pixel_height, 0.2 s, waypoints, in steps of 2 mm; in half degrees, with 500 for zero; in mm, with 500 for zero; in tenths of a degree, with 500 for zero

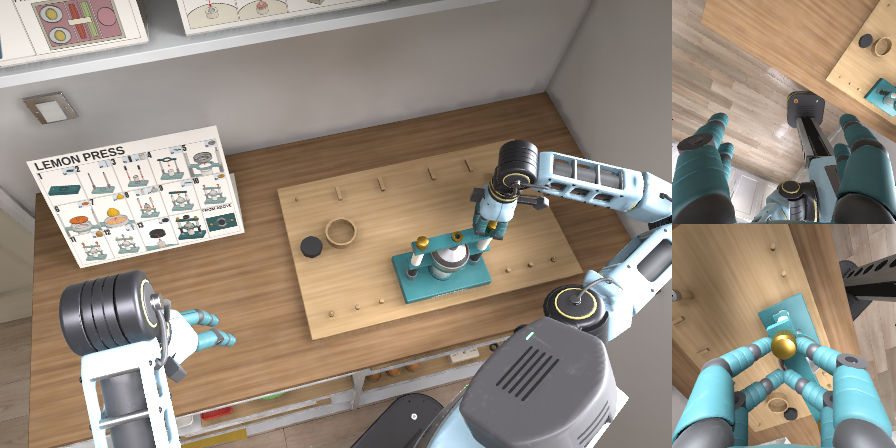R 320 957 497, 1 100 -1, -17 -1 -98, 19, tips 19 -18 130, 19 18 130, -19 5 126, -19 -5 126. L -202 661 138, 0 100 0, 72 0 69, 112, tips 19 66 131, 19 -66 131, -19 -66 131, -19 66 131. Base. Camera 2047, 0 89 46, 100 0 0

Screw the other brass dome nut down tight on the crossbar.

R487218545501582500485t500518492i500468483m500484491r500516490 L179363693
